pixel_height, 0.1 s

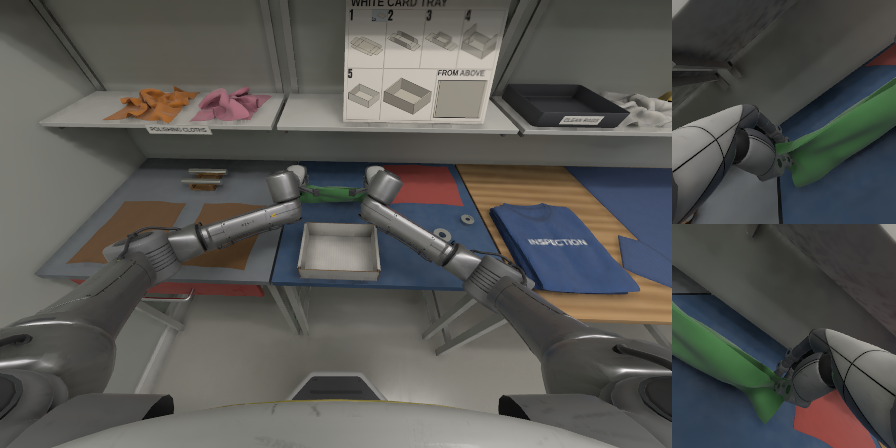R 121 556 628, 2 95 32, 3 -32 95, 0, tips 18 45 132, 27 61 136, 7 63 136, -11 54 132. L -121 558 634, 1 95 32, -4 32 -95, 0, tips 18 -49 132, 26 -61 136, 6 -58 135, -12 -54 132. Base. Head 0 50. Camera 630, 0 77 64, 100 0 0

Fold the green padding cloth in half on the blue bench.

R368194059502500500499t503526488i495481491m499488494r500501500 L302193058502500500500t502477488i496520491m500509496r500499500 B500500500 E500500
